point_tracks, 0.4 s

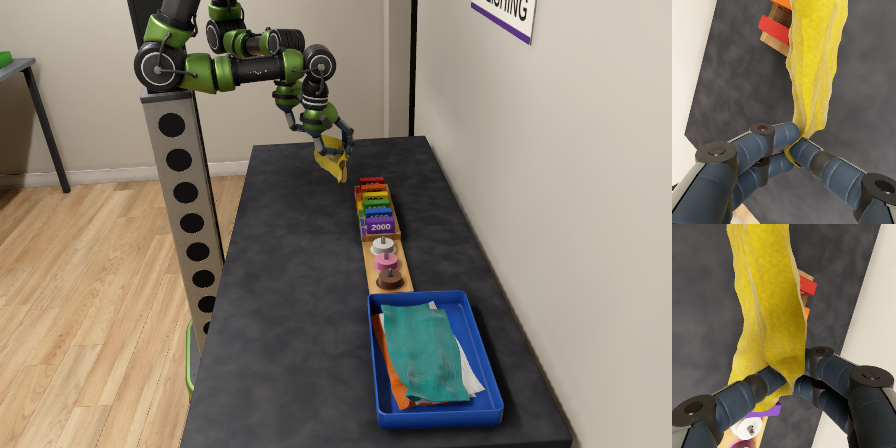R 16 -185 1382, 48 59 65, 74 -67 6, 0, tips 0 -5 141, 12 7 144, -12 9 145. L -61 -270 1521, 53 63 56, -74 67 -6, 0, tips 0 13 143, 12 2 145, -12 2 143. Base. Camera 737, -5 -86 -50
0: (317.3, 115.3, 1.304)
1: (338.2, 152.2, 1.382)
2: (344.1, 146.9, 1.383)
3: (0.000, -0.005, 0.141)
4: (0.012, 0.007, 0.144)
5: (-0.012, 0.009, 0.145)
10: (288.0, 92.2, 1.454)
11: (310.4, 127.9, 1.521)
12: (315.7, 123.1, 1.522)
13: (0.000, 0.013, 0.143)
14: (0.012, 0.002, 0.145)
15: (-0.012, 0.002, 0.143)
base: (0.000, 0.000, 0.000)

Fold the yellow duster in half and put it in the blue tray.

0: (317.3, 115.5, 1.303)
1: (338.3, 152.3, 1.380)
2: (344.2, 147.1, 1.382)
3: (0.000, 0.013, 0.131)
4: (0.012, -0.009, 0.136)
5: (-0.012, -0.010, 0.136)
10: (288.2, 92.4, 1.452)
11: (310.5, 128.1, 1.520)
12: (315.8, 123.3, 1.521)
13: (0.000, -0.008, 0.131)
14: (0.012, 0.020, 0.133)
15: (-0.012, 0.015, 0.135)
base: (0.000, -0.049, -0.048)
